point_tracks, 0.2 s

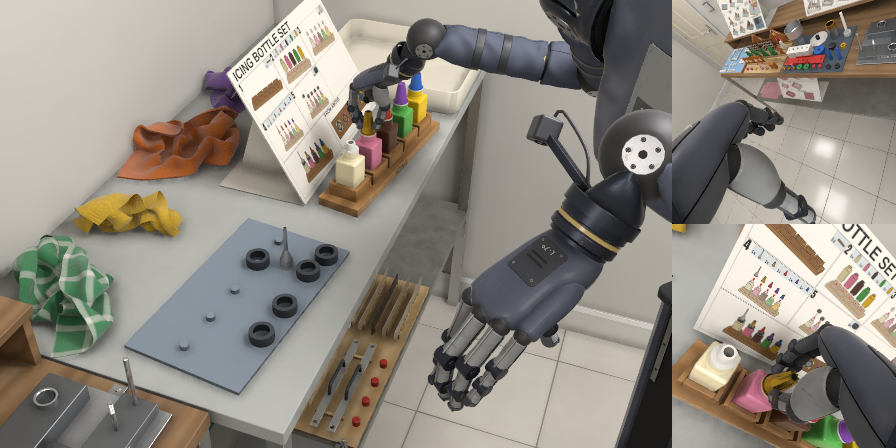R 64 -199 1645, 0 79 62, -87 -31 39, 15, tips 14 32 124, 24 61 126, 6 62 125, -10 43 56, -22 41 51. L 145 120 757, 0 79 62, 90 -27 34, 96, tips 15 12 123, 21 -106 124, 4 -106 125, -13 -107 122, -28 -104 102. Camera 997, 0 -79 -62
0: (369.2, 66.1, 1.571)
1: (375.8, 123.7, 1.638)
2: (359.9, 119.0, 1.652)
3: (0.014, 0.032, 0.124)
4: (0.024, 0.061, 0.126)
5: (0.006, 0.062, 0.125)
6: (-0.010, 0.043, 0.056)
7: (-0.022, 0.041, 0.051)
10: (512.9, 253.8, 0.683)
11: (548.1, 335.4, 0.777)
12: (440.7, 377.1, 0.737)
13: (0.015, 0.012, 0.123)
14: (0.021, -0.106, 0.124)
15: (0.004, -0.106, 0.125)
16: (-0.013, -0.107, 0.122)
17: (-0.028, -0.104, 0.102)

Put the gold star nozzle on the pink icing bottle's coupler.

0: (369.1, 65.6, 1.570)
1: (372.4, 122.3, 1.640)
2: (363.1, 119.6, 1.648)
3: (0.014, 0.034, 0.124)
4: (0.024, 0.059, 0.126)
5: (0.006, 0.061, 0.125)
7: (-0.021, 0.041, 0.052)
10: (512.6, 253.8, 0.684)
11: (547.7, 335.3, 0.777)
12: (440.4, 377.1, 0.737)
